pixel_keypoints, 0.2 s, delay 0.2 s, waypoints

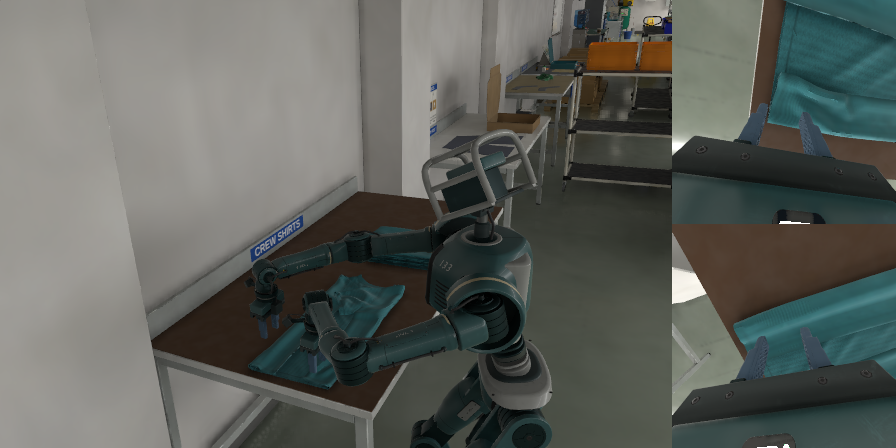R -203 323 1748, 1 88 47, 52 -41 75, 46. L -52 393 1620, 1 88 47, 44 -42 79, 45. Base. Camera 1829, -5 -93 -37

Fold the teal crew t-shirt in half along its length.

R430607500427664500440647500 L484642524490682523480702523 B503516529
